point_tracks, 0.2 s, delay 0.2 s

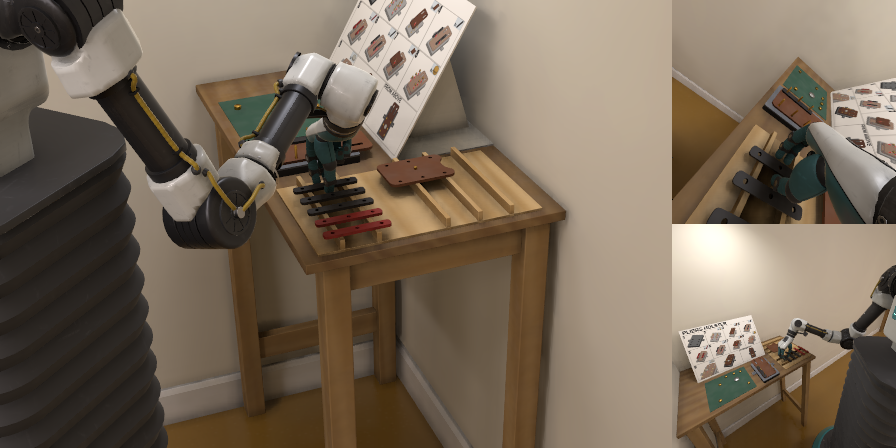R -18 -71 1783, 4 87 50, -32 -46 83, 22, tips 15 29 125, 24 65 126, 6 65 125, -10 40 66, -22 39 59. Base. Camera 851, -4 -87 -50
0: (320.7, 113.6, 1.723)
1: (328.1, 185.7, 1.765)
2: (320.2, 175.0, 1.800)
3: (0.015, 0.029, 0.125)
4: (0.024, 0.065, 0.126)
5: (0.006, 0.065, 0.125)
6: (-0.010, 0.040, 0.066)
7: (-0.022, 0.039, 0.059)
base: (0.000, 0.000, 0.000)

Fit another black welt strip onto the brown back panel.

0: (321.0, 113.7, 1.724)
1: (327.3, 184.2, 1.771)
2: (321.6, 176.5, 1.796)
3: (0.015, 0.035, 0.125)
4: (0.024, 0.058, 0.126)
5: (0.006, 0.060, 0.125)
6: (-0.010, 0.041, 0.066)
